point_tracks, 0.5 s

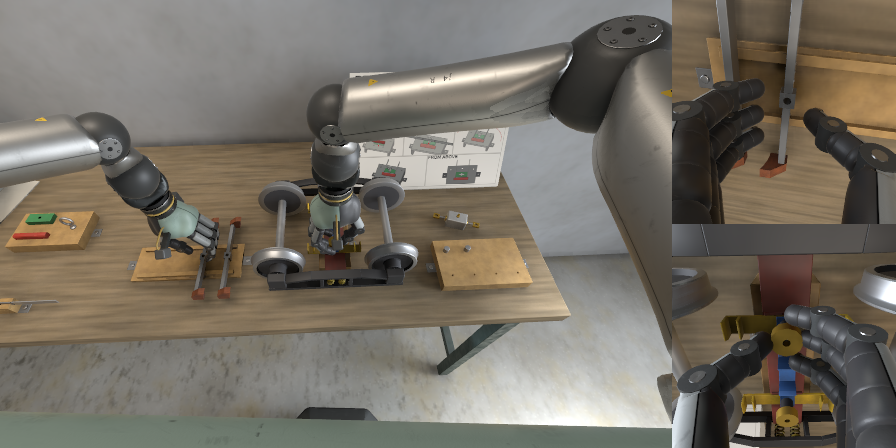R -1 34 672, 0 58 81, -99 9 -7, 20, tips 0 -17 144, 23 10 144, 0 20 147, -23 10 144. L -310 54 722, 12 58 81, -99 11 7, 32, tips 0 25 145, 23 -24 146, 0 -24 147, -23 -24 146. Base. Head 1 54. Camera 682, 0 -58 -81
0: (334.6, 202.7, 0.575)
1: (344.0, 238.2, 0.673)
2: (325.0, 239.9, 0.671)
3: (0.000, -0.017, 0.144)
4: (0.023, 0.010, 0.144)
5: (0.000, 0.020, 0.147)
6: (-0.023, 0.010, 0.144)
10: (168.9, 215.3, 0.625)
11: (186.3, 248.2, 0.724)
12: (208.5, 245.9, 0.720)
13: (0.000, 0.025, 0.145)
14: (0.023, -0.024, 0.146)
15: (0.000, -0.024, 0.147)
16: (-0.023, -0.024, 0.146)
base: (0.000, 0.000, 0.000)
head: (0.022, 0.943)

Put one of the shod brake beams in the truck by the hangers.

0: (334.5, 203.2, 0.575)
1: (337.0, 243.7, 0.667)
2: (331.2, 235.2, 0.679)
3: (0.000, -0.007, 0.140)
4: (0.023, 0.009, 0.143)
5: (0.000, 0.010, 0.144)
6: (-0.023, 0.009, 0.143)
10: (169.0, 215.6, 0.626)
11: (186.3, 248.5, 0.725)
12: (208.6, 246.1, 0.721)
head: (0.023, 0.943)
